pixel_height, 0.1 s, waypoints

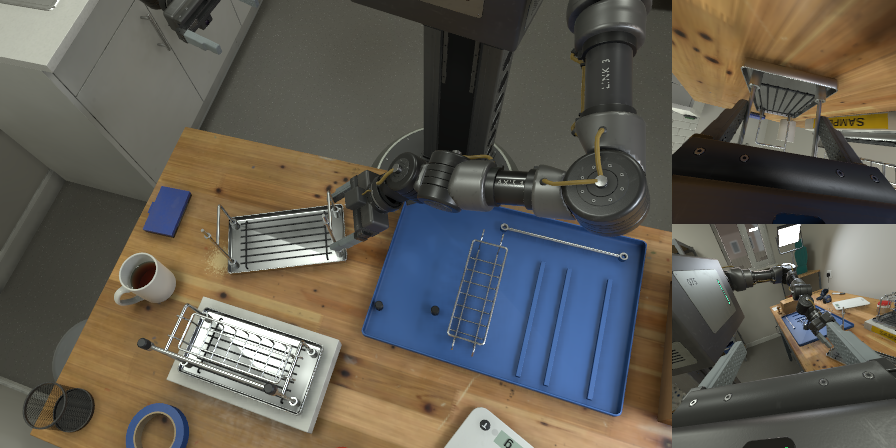R -299 721 752, 84 7 -53, -54 3 -84, 110. L -143 961 447, -76 65 -5, 6 0 -100, 95. Camera 1028, -13 90 41, 99 15 0

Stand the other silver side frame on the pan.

R232023307 L334221066499499501506
